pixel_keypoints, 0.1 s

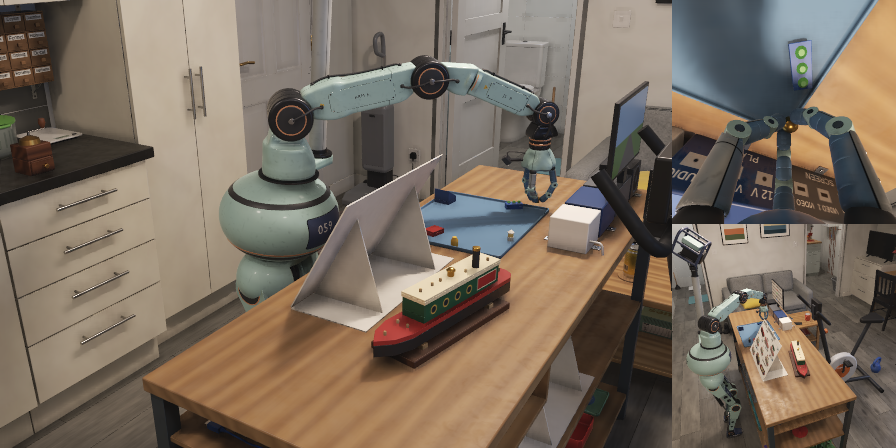R 580 -77 2007, 4 93 37, 59 -32 74, 12, tips 0 -7 146, 15 8 146, -15 9 146. Base. Camera 719, -2 -93 -37

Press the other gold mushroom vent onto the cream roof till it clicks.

R700400500697460502699458498t500503499i493497497m508497497
